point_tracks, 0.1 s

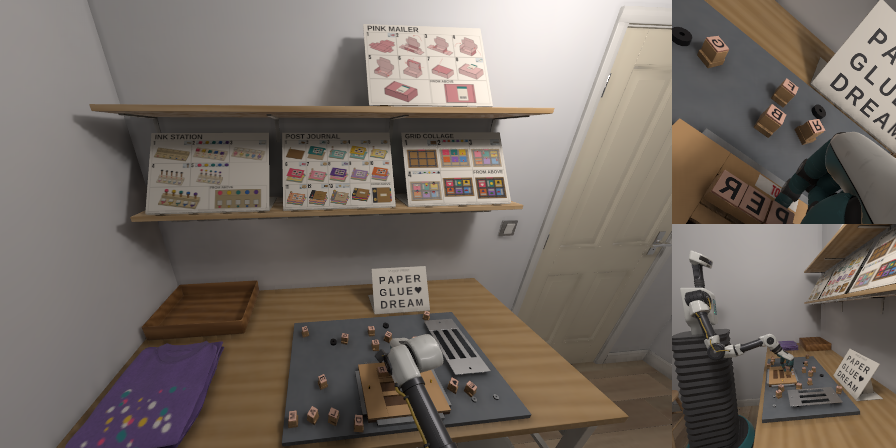R 194 461 720, 0 93 36, -7 -36 93, 7, tips 15 31 124, 15 61 125, 6 45 63, -10 42 56, -22 41 51. Base. Camera 757, 0 -93 -37
0: (399.3, 338.8, 0.676)
1: (396.9, 370.7, 0.707)
2: (394.2, 362.6, 0.732)
3: (0.015, 0.031, 0.124)
4: (0.015, 0.061, 0.125)
5: (0.006, 0.045, 0.063)
6: (-0.010, 0.042, 0.056)
7: (-0.022, 0.041, 0.051)
base: (0.000, 0.000, 0.000)

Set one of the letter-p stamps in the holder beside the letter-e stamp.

0: (399.4, 339.8, 0.675)
1: (396.5, 370.3, 0.710)
2: (394.5, 364.3, 0.729)
3: (0.016, 0.041, 0.121)
4: (0.018, 0.050, 0.121)
7: (-0.021, 0.041, 0.052)
